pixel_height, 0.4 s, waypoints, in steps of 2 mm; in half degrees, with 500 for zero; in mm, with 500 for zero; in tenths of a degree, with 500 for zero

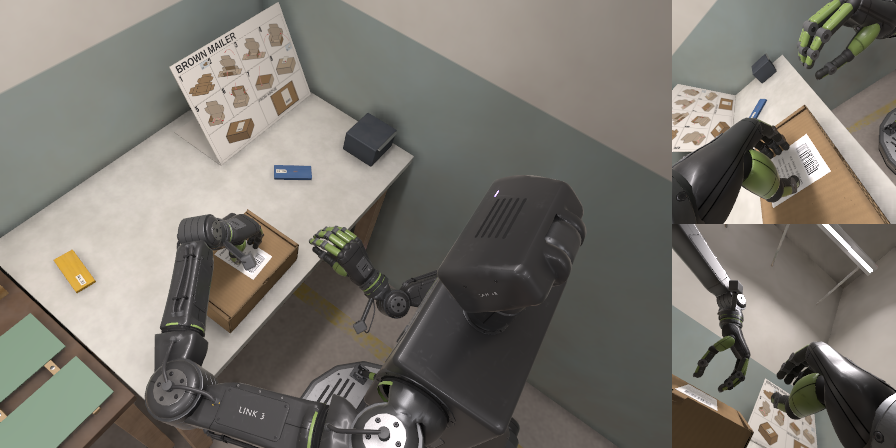R 74 930 552, -80 23 55, -20 -97 12, 20, tips 15 29 125, 21 64 126, 4 64 125, -13 65 121, -28 67 109. L -88 968 547, 0 100 0, -56 0 -83, 40, tips 15 -19 124, 21 -74 126, 4 -75 125, -12 -75 122, -27 -77 109. Base. Camera 1883, 11 83 55, 99 -13 0

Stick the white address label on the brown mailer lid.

R316245477500500500501t500500500i500500500m500500500r500500500l500499500 L253259450500500500501t500500500i500499499m500500500r500500500l500500500 B500500500
